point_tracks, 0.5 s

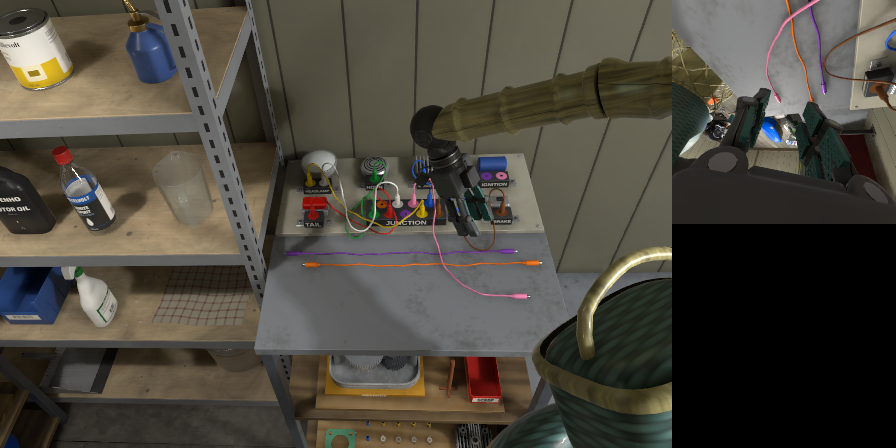R 296 -7 1150, 46 80 39, 63 -60 49, 45. Base. Camera 1845, -9 -68 -73
0: (451.9, 173.2, 1.103)
1: (465.0, 229.1, 1.134)
2: (480.4, 210.8, 1.166)
base: (0.000, 0.000, 0.000)

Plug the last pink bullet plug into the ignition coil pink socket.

0: (442.4, 225.5, 1.118)
1: (490.1, 261.2, 1.118)
2: (490.9, 237.9, 1.161)
